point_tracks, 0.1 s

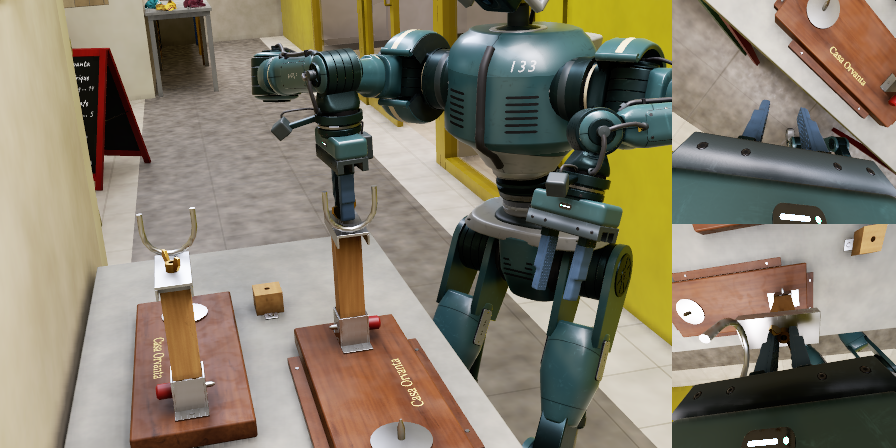R 13 -21 1245, 6 94 35, -30 -32 90, 16. L 292 82 1095, -21 97 12, -63 -23 74, 40. Base. Camera 1477, -6 -94 -34
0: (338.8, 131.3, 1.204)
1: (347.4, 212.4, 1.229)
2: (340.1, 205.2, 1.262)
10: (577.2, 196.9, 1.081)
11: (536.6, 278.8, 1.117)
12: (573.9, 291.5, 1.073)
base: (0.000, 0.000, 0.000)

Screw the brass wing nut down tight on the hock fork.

0: (338.9, 131.4, 1.203)
1: (342.4, 211.1, 1.236)
2: (345.1, 206.7, 1.254)
10: (577.3, 197.0, 1.081)
11: (536.7, 278.9, 1.117)
12: (574.0, 291.6, 1.073)
